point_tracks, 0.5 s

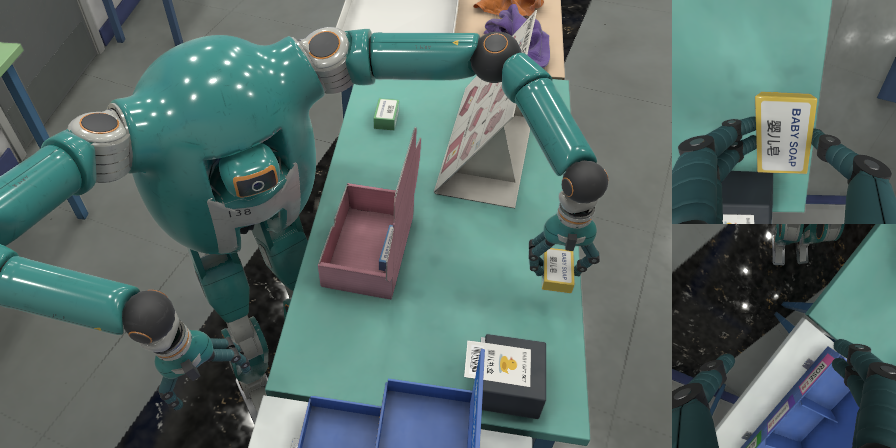R -213 266 1097, 21 58 79, 84 -52 16, 109, tips 0 -64 146, 12 62 147, -12 62 147. L 435 85 1273, 7 66 75, 98 12 -19, 51, tips 0 35 145, 12 -34 146, -12 -34 146. Base. Camera 1139, -6 -66 -75
0: (180.1, 350.3, 1.003)
1: (174.8, 402.4, 1.087)
2: (241.5, 359.7, 1.107)
3: (0.000, -0.064, 0.146)
4: (0.012, 0.062, 0.147)
5: (-0.012, 0.062, 0.147)
10: (570.1, 225.8, 1.183)
11: (576.7, 268.8, 1.266)
12: (538.6, 264.0, 1.280)
13: (0.000, 0.035, 0.145)
14: (0.012, -0.034, 0.146)
15: (-0.012, -0.034, 0.146)
base: (0.000, 0.000, 0.000)

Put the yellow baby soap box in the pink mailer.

0: (180.1, 350.2, 1.003)
1: (174.6, 402.4, 1.087)
2: (241.5, 359.6, 1.107)
3: (0.000, -0.065, 0.145)
10: (570.3, 221.8, 1.173)
11: (572.7, 264.7, 1.257)
12: (542.4, 261.0, 1.268)
13: (0.000, 0.025, 0.144)
14: (0.012, -0.026, 0.145)
15: (-0.012, -0.026, 0.145)
